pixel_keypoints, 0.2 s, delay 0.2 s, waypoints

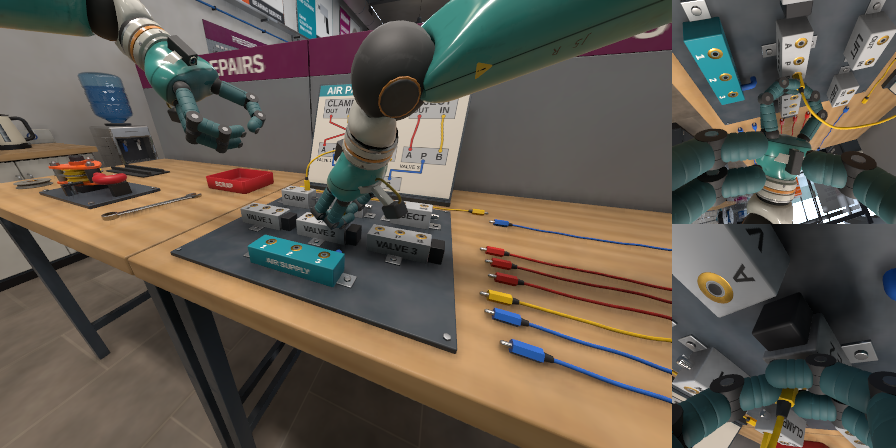R 14 -13 396, -15 49 86, -78 47 -41, 0, tips 0 -10 130, 12 -2 127, -12 12 130. L -126 -130 331, 74 65 19, 40 -65 65, 20, tips 0 19 129, 12 -17 130, -12 -18 131. Base. Head 0 26. Camera 1061, 0 -90 -43

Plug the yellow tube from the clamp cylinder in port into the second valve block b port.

R523422502512490500504498499t500511493i500496497m500487493 L344274499424357507403377490t500506500i500493500m500494500 B500500500 E497500
